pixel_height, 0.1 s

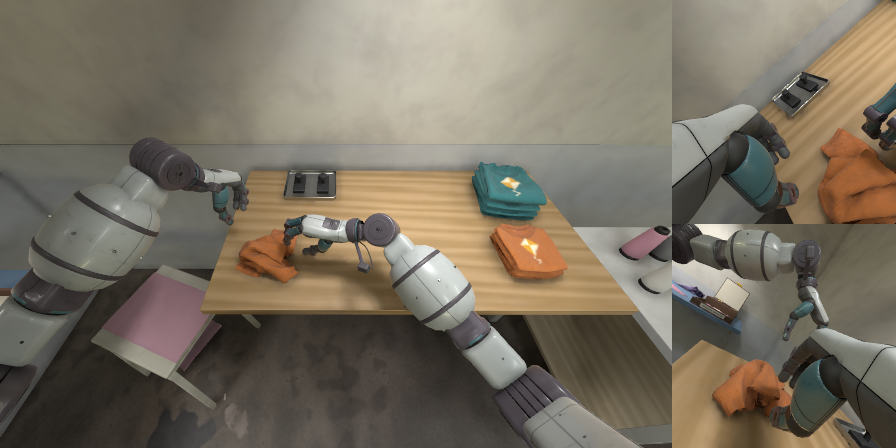R -108 601 460, -58 80 16, -77 -60 22, 40, tips 21 28 153, 30 88 155, 6 88 154. L -287 526 522, -1 100 -5, -26 -5 -96, 40, tips 22 -28 153, 30 -88 154, 6 -89 155. Base. Head 0 48. Camera 673, 0 74 67, 100 0 0

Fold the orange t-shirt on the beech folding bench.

R295245064502494505501t500500500 L234211147500500500499t500500500i500500500m500500500 B500500500
